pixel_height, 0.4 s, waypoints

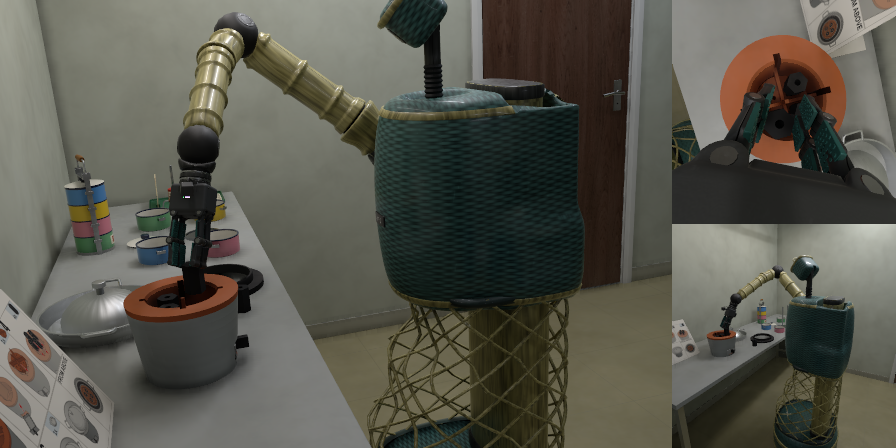R -327 412 1279, -13 89 -44, -96 -1 26, 35. Base. Camera 639, -2 27 96, 100 8 0

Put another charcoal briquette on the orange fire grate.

R190279179500500500490
